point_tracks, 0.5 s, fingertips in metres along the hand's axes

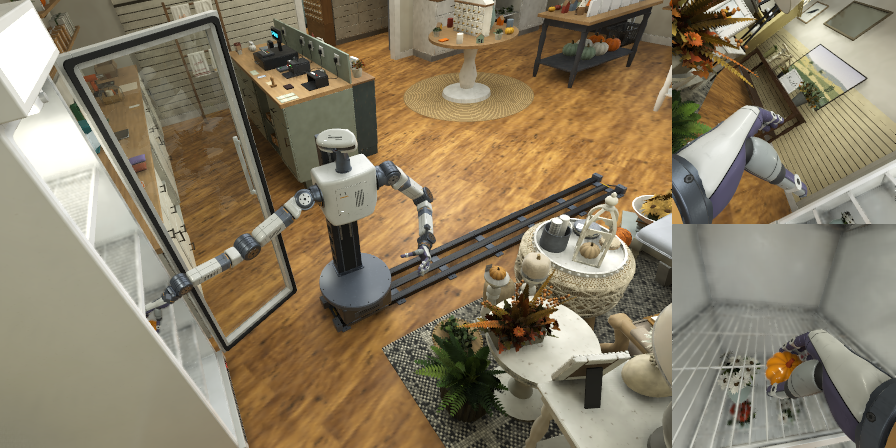R -763 430 1544, -13 98 13, -99 -11 -10, 59, tips 17 17 128, 24 89 128, 1 93 128, -20 78 123, -33 92 109. L 348 178 1726, -84 32 -43, -53 -45 72, 96, tips 15 12 123, 21 -106 124, 4 -106 125, -13 -107 122, -28 -104 102. Base. Camera 1524, -12 -76 -64
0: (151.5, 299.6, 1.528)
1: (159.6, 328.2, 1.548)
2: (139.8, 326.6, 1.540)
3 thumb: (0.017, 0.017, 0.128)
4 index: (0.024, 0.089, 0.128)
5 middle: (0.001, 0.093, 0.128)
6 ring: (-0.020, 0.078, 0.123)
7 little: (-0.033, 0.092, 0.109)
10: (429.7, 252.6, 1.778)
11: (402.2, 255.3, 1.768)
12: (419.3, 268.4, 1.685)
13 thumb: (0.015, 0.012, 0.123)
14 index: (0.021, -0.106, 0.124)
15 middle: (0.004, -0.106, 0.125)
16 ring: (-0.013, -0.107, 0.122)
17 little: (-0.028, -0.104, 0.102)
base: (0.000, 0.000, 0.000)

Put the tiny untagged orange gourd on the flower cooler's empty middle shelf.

0: (151.5, 299.5, 1.528)
1: (158.6, 328.1, 1.547)
2: (140.7, 326.6, 1.540)
3 thumb: (0.014, 0.018, 0.128)
4 index: (0.023, 0.088, 0.128)
5 middle: (0.001, 0.104, 0.128)
6 ring: (-0.021, 0.095, 0.122)
7 little: (-0.028, 0.101, 0.104)
